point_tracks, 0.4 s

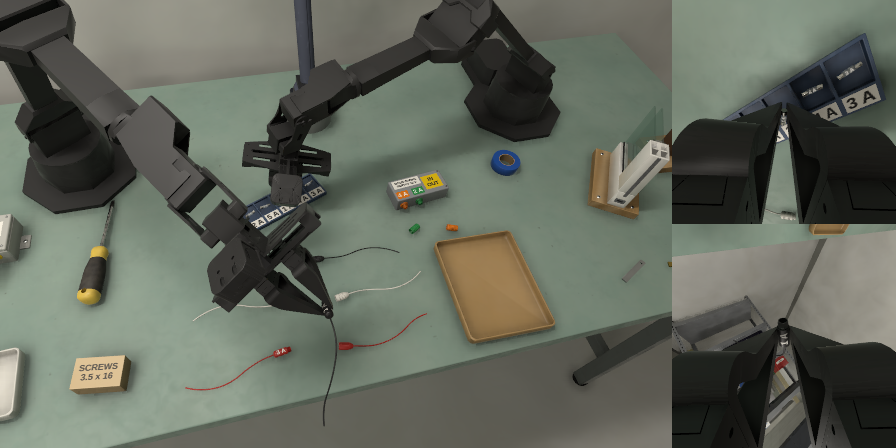R -16 98 549, 70 67 25, 71 -68 -17, 10. L -102 -64 868, -20 52 83, 98 10 17, 4. Camera 719, 4 -56 -83
0: (246.3, 238.5, 0.518)
1: (312.5, 312.9, 0.551)
2: (330.3, 296.7, 0.546)
10: (288.2, 147.2, 0.768)
11: (287.5, 189.8, 0.870)
12: (274.9, 188.4, 0.866)

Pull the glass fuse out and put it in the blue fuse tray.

0: (246.3, 238.4, 0.518)
1: (315.4, 310.2, 0.551)
2: (327.3, 299.4, 0.547)
10: (285.5, 151.2, 0.781)
11: (289.5, 193.7, 0.883)
12: (269.2, 191.4, 0.877)
